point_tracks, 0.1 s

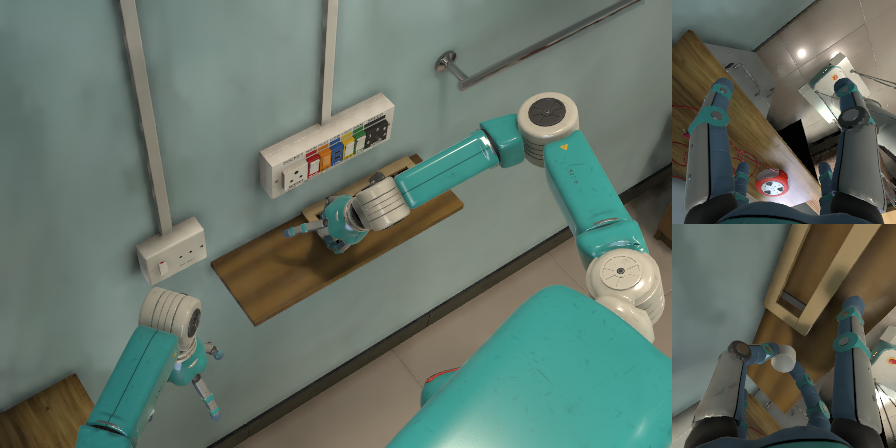R -16 9 1655, -43 19 88, 17 98 -13, 19, tips 0 -16 122, 81 0 120, 0 16 122, -76 0 122. L -238 250 1432, -5 58 81, 68 -58 45, 126, tips 0 73 123, 73 0 123, 0 -73 123, -73 0 123. Base. Camera 1431, 5 -58 -81
0: (355.7, 214.6, 1.549)
1: (324.0, 217.4, 1.657)
2: (327.7, 238.3, 1.652)
3: (0.000, -0.016, 0.122)
4: (0.081, 0.000, 0.120)
5: (0.000, 0.016, 0.122)
6: (-0.076, 0.000, 0.122)
10: (175.5, 347.3, 1.334)
11: (217.2, 353.5, 1.465)
12: (146.5, 414.9, 1.399)
13: (0.000, 0.073, 0.123)
14: (0.073, 0.000, 0.123)
15: (0.000, -0.073, 0.123)
16: (-0.073, 0.000, 0.123)
base: (0.000, 0.000, 0.000)

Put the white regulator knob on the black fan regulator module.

0: (383.7, 209.4, 1.534)
1: (342.8, 204.4, 1.634)
2: (346.2, 217.2, 1.637)
3: (0.000, 0.007, 0.107)
4: (0.085, 0.000, 0.117)
5: (0.000, -0.016, 0.098)
10: (175.6, 347.3, 1.334)
11: (217.2, 353.5, 1.465)
12: (146.4, 414.8, 1.399)
